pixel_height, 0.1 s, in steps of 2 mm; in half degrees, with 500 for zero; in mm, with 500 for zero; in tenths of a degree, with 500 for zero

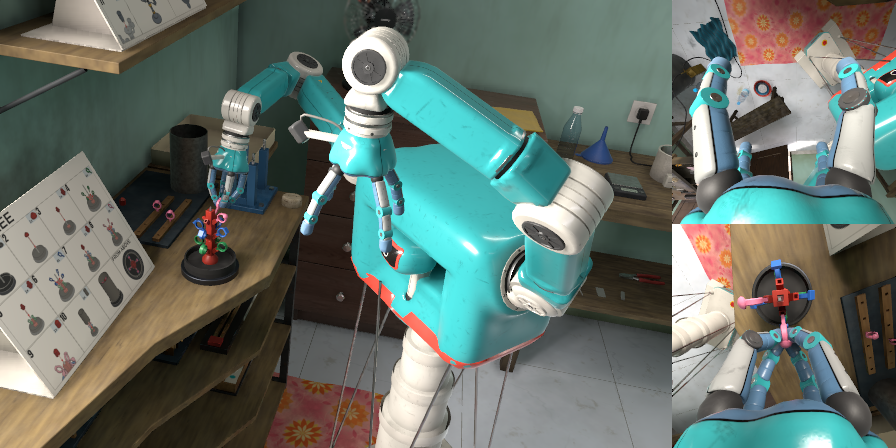R -182 700 1285, -14 96 -23, -25 19 95, 4, tips 0 -7 123, 8 0 124, 0 10 124, -7 0 124. L 70 419 759, 0 100 0, -52 0 86, 126, tips 0 73 123, 73 0 123, 0 -73 123, -73 0 123. Base. Camera 1679, 5 49 87, 99 -10 0

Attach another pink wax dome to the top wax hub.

R221201488500500500496t500504498i491500495m501493496r509500496 L354216630
